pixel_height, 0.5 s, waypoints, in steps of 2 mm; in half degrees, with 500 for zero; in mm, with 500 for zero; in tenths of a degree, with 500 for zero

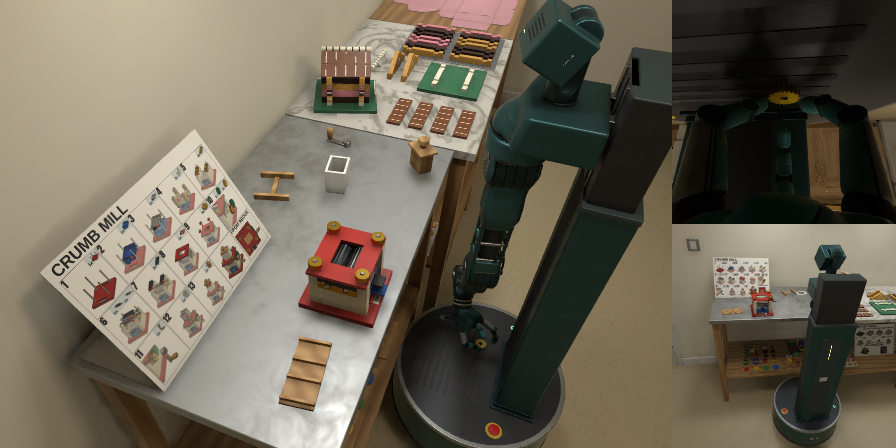R 482 1419 931, 57 77 -29, 73 -32 60, 45, tips 0 -31 153, 27 15 152, -27 15 152. Base. Camera 1700, 0 69 72, 100 0 0

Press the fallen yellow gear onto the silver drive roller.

R482341137500500500501t500500500i500500500m500500500
